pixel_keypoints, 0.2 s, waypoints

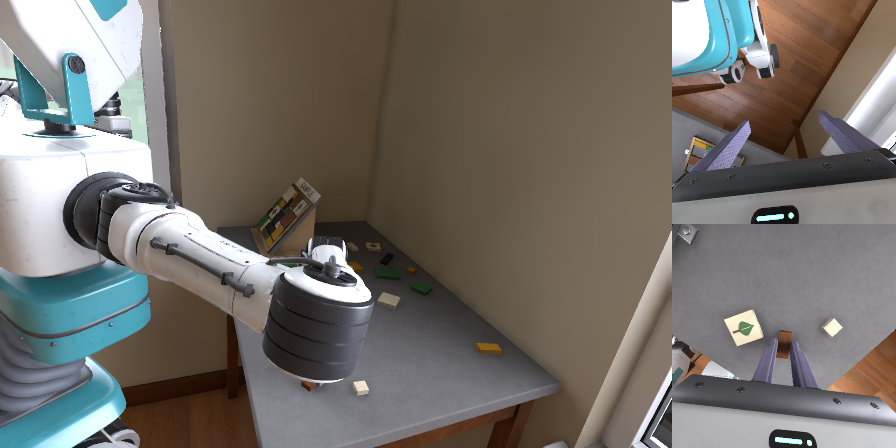R -41 293 715, -9 93 35, 78 29 -55, 23. L -560 -104 919, -9 93 35, -84 -26 48, 128. Base. Camera 548, 9 -93 -35

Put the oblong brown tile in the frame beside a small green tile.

R483635498472704495484718502 B500500500
